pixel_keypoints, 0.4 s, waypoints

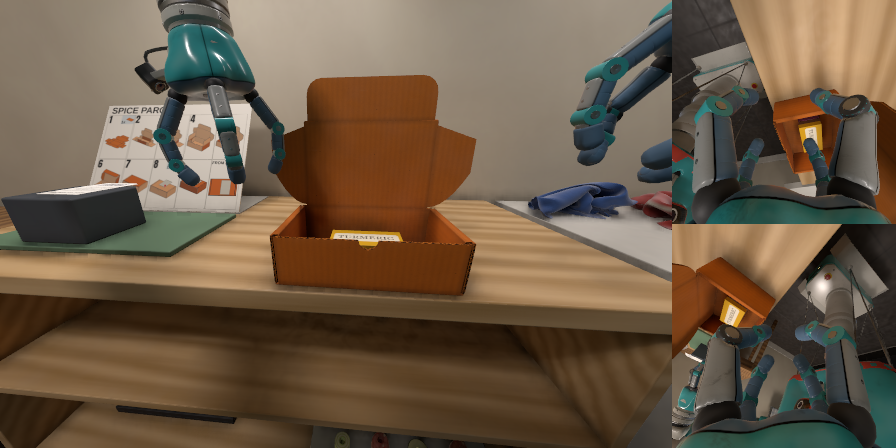R 222 -55 171, -44 83 35, -21 28 -94, 38, tips 0 -27 122, 25 0 122, 0 25 122, -26 0 122. L -118 -64 260, 10 94 33, -43 -26 86, 76, tips 0 45 123, 44 0 123, 0 -45 123, -44 0 123. Base. Camera 162, 0 -94 -33

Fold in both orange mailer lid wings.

R870138706703363638784384702t500500501i502500501m500503501r498500501 L364215564416390539380394568t500495500i494500500m500507499r507500499 B500500500
